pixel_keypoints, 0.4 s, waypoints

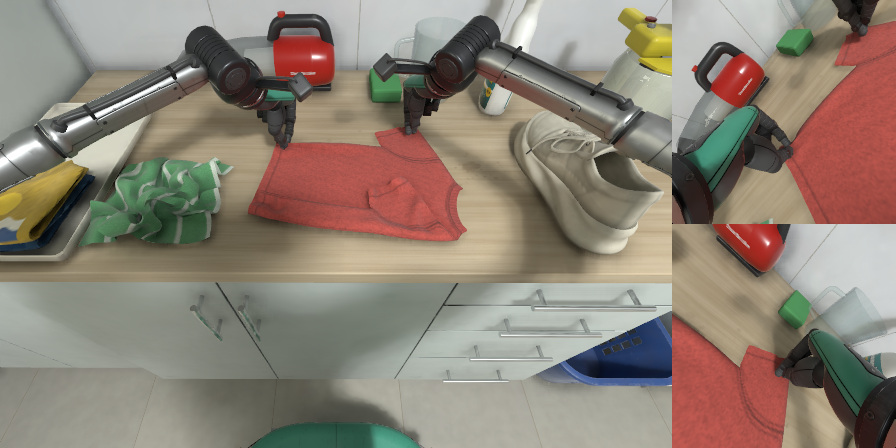R 145 -187 631, 1 60 80, -10 -79 60, 0, tips 7 50 122, 18 43 123, 6 45 74, -10 40 65, -21 39 59. L -97 -158 610, 0 61 80, -33 75 -57, 0, tips 16 -40 123, 17 -54 123, 7 -45 62, -10 -43 56, -22 -42 51. Base. Head 0 46. Camera 1293, 0 -60 -80

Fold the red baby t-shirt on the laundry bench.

R585262490574358491571349491t512529483i505476484m500502496r500500496l500500496 L438279489446376490450367491t505463478i507534478m500500500r500500500l500500500 B500500500
